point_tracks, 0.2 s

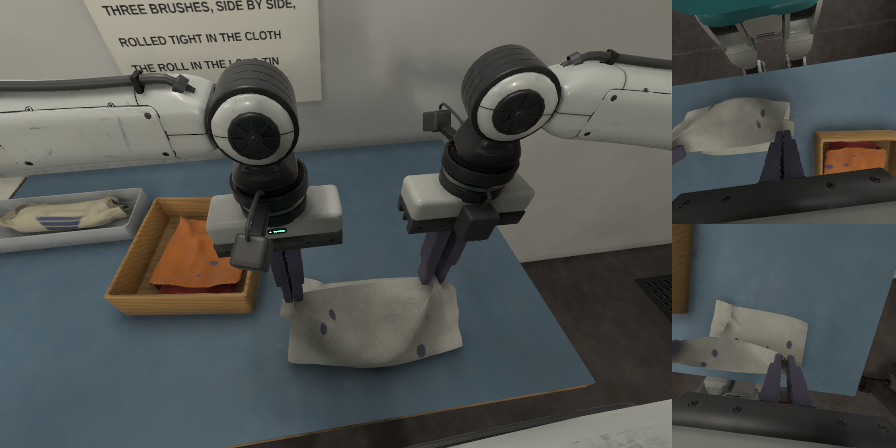R 139 71 435, -1 69 72, 99 -9 10, 10. L -60 92 416, 0 68 73, -99 11 -9, 2. Base. Head -10 50. Camera 519, 0 -64 -76
0: (455.3, 212.9, 0.349)
1: (420.8, 273.1, 0.434)
2: (440.8, 270.8, 0.437)
10: (280.2, 232.8, 0.328)
11: (284.0, 290.4, 0.415)
12: (300.1, 288.4, 0.417)
base: (0.000, 0.000, 0.000)
head: (-0.177, 0.871)

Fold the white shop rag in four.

0: (444.6, 212.5, 0.368)
1: (414.3, 267.7, 0.457)
2: (431.8, 265.7, 0.459)
10: (280.1, 229.5, 0.350)
11: (283.6, 283.2, 0.439)
12: (299.7, 281.2, 0.441)
head: (-0.179, 0.871)
